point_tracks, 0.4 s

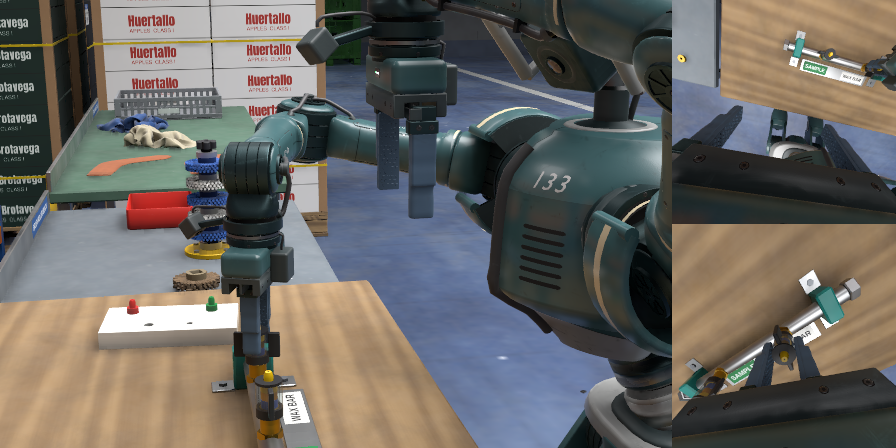R -96 138 1144, 1 97 25, 20 -25 95, 29. L 62 -32 867, 1 97 25, -18 -24 95, 110. Base. Camera 512, -1 -97 -25
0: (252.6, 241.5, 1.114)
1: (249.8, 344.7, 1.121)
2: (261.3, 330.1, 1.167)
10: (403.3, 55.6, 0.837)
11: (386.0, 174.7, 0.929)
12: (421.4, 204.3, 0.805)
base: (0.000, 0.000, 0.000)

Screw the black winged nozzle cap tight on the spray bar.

0: (252.6, 241.5, 1.114)
1: (250.2, 342.4, 1.128)
2: (260.9, 332.3, 1.160)
10: (403.3, 55.6, 0.837)
11: (386.0, 174.8, 0.929)
12: (421.5, 204.3, 0.805)
